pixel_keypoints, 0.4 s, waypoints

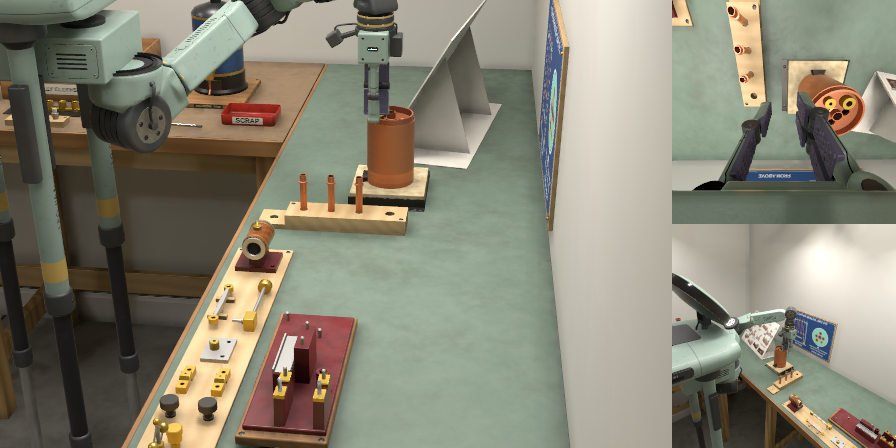R 69 -205 1790, 1 90 44, 14 -44 89, 32. Camera 783, -1 -90 -43

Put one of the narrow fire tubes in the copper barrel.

R524281477522388477525373477
